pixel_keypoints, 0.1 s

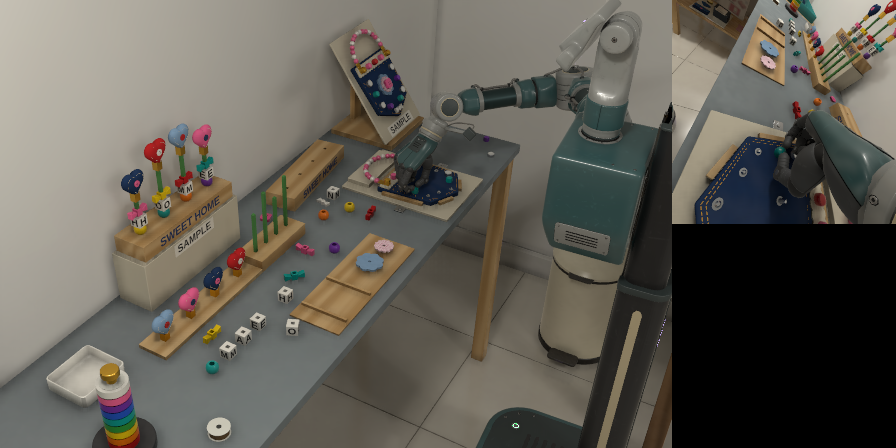R 194 -84 2095, -2 82 57, -78 35 -53, 1, tips 17 35 104, 19 57 106, 6 43 71, -10 40 63, -22 39 57. Base. Camera 1155, 0 -82 -57

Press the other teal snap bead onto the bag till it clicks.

R580396505579456504575459506t501502501i500495501m500500499r500500500l500500500
